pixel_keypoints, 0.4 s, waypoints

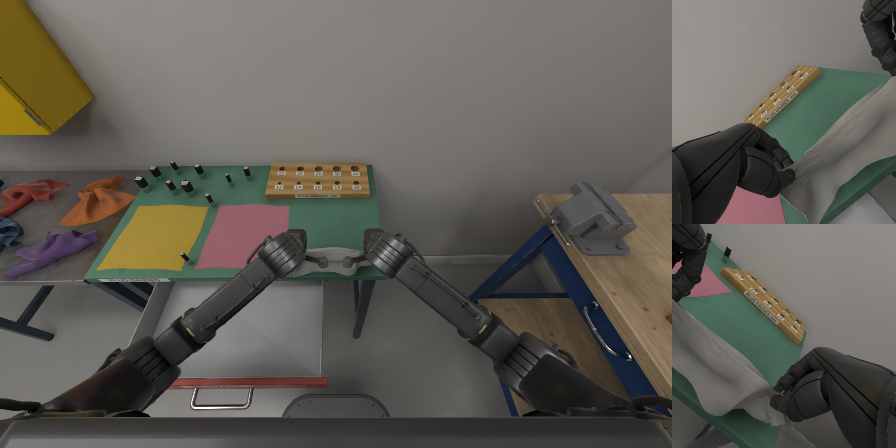R 87 76 690, -1 55 83, -1 -83 55, 0, tips 14 33 104, 18 46 106, 3 44 105, -11 39 103, -23 40 92. L -92 77 690, 0 56 83, 1 83 -56, 1, tips 13 -37 102, 18 -49 105, 4 -52 104, -11 -46 102, -23 -49 92. Base. Head 0 52. Camera 1496, 0 -61 -79

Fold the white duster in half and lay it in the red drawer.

R536499514t500513495i499491496m501496498r500500500l500500500 L460499513465540514465533508t501492497i499508497m500500500r500500500l500500500 B500500500 E500500
